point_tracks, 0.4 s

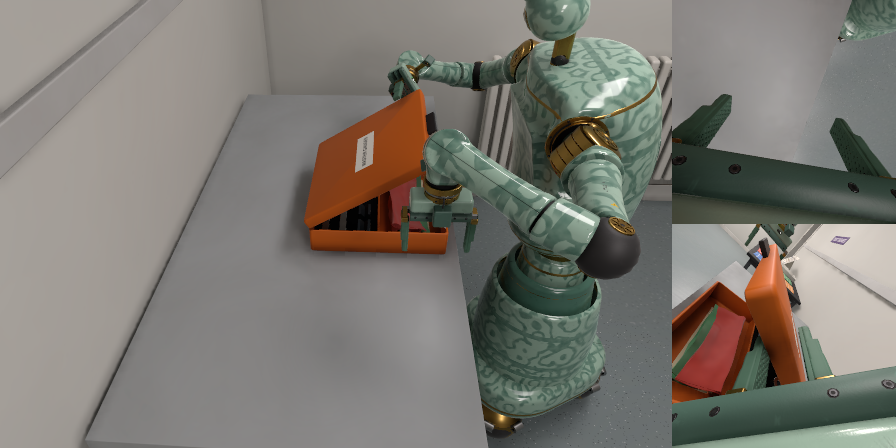R 176 -327 1422, -21 68 -71, -55 -68 -48, 33. L 195 40 1032, 3 78 62, 100 2 -7, 109. Base. Camera 861, -2 -78 -62
0: (405.2, 80.2, 1.507)
1: (405.0, 109.3, 1.435)
2: (395.4, 93.9, 1.409)
10: (440.6, 193.1, 0.957)
11: (468.1, 244.0, 1.028)
12: (401.5, 242.4, 1.037)
base: (0.000, 0.000, 0.000)

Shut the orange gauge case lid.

0: (411.5, 91.4, 1.527)
1: (410.3, 120.5, 1.455)
2: (403.3, 104.6, 1.427)
10: (440.6, 193.1, 0.958)
11: (468.1, 244.0, 1.028)
12: (401.4, 242.4, 1.037)
